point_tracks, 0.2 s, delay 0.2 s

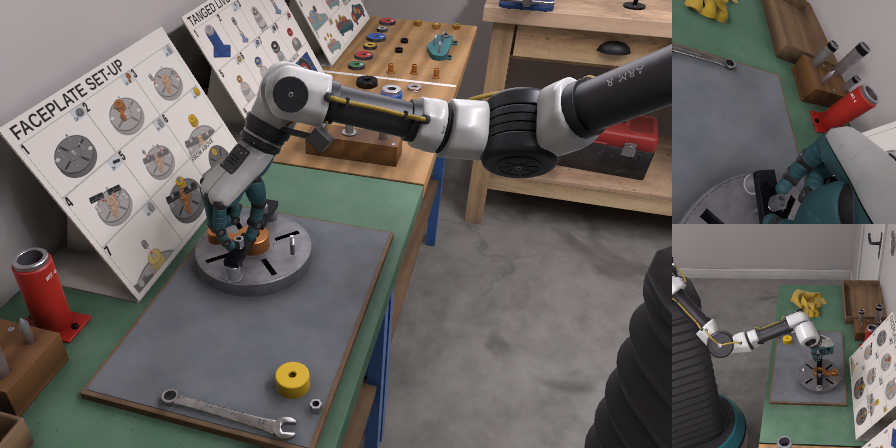R -139 19 901, 0 80 59, -79 37 -49, 9, tips 15 30 124, 15 64 125, 7 43 73, -10 41 65, -21 39 59. Base. Camera 633, 0 -81 -58
0: (230.4, 165.2, 0.830)
1: (247.6, 232.7, 0.908)
2: (230.4, 240.2, 0.894)
3: (0.015, 0.030, 0.124)
4: (0.015, 0.064, 0.125)
5: (0.007, 0.043, 0.073)
6: (-0.010, 0.041, 0.065)
7: (-0.021, 0.039, 0.059)
base: (0.000, 0.000, 0.000)

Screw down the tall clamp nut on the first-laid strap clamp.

0: (228.8, 164.5, 0.830)
1: (242.1, 230.4, 0.912)
2: (232.2, 241.7, 0.890)
3: (0.015, 0.030, 0.125)
5: (0.007, 0.043, 0.074)
6: (-0.010, 0.040, 0.066)
7: (-0.021, 0.040, 0.059)
